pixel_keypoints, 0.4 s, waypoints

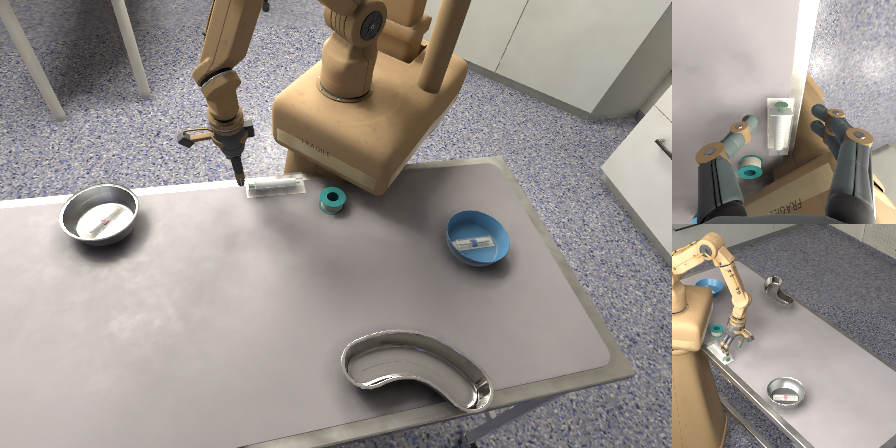R -200 -116 859, -7 48 87, -31 -84 44, 55, tips 0 -35 122, 10 34 124, -10 34 123. Camera 1529, 11 -59 -80

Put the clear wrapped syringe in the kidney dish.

R405351521421435515415389521t500500500i500500500m500500500
